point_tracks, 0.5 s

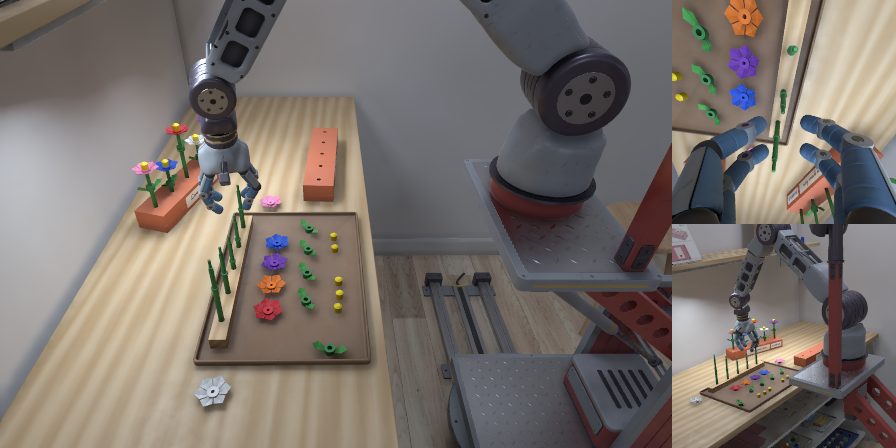R -213 -50 929, -4 68 73, -98 13 -18, 37, tips 18 -27 147, 18 26 147, -18 26 147, -18 -26 147. Base. Camera 658, 1 -80 -60
0: (222.7, 151.6, 0.842)
1: (244.9, 196.8, 0.934)
2: (216.6, 200.1, 0.924)
3: (0.018, -0.027, 0.147)
4: (0.018, 0.026, 0.147)
5: (-0.018, 0.026, 0.147)
6: (-0.018, -0.026, 0.147)
base: (0.000, 0.000, 0.000)

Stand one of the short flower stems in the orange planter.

0: (224.2, 162.5, 0.850)
1: (243.4, 206.4, 0.942)
2: (220.7, 209.1, 0.934)
3: (0.018, -0.022, 0.147)
4: (0.018, 0.020, 0.147)
5: (-0.018, 0.020, 0.147)
6: (-0.018, -0.022, 0.147)
